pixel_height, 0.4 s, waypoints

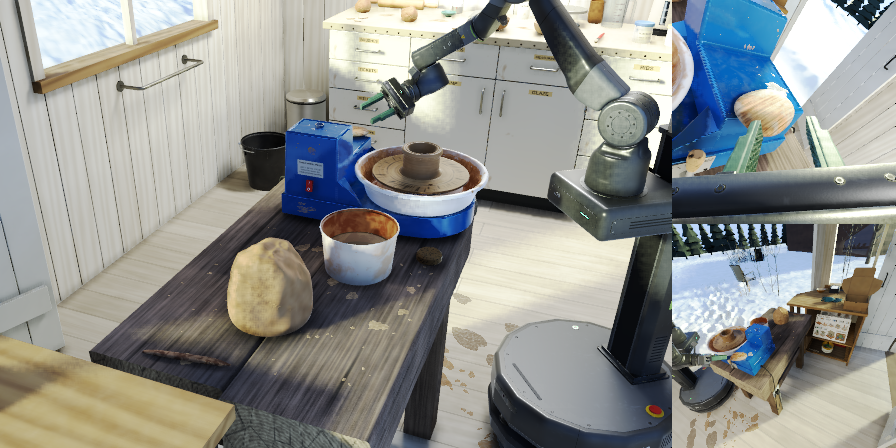R 104 604 1812, -84 32 -43, -53 -57 63, 44. Base. Camera 801, 1 47 88, 100 -1 0

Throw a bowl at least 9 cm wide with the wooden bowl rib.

R366114185526461534500 B500500500
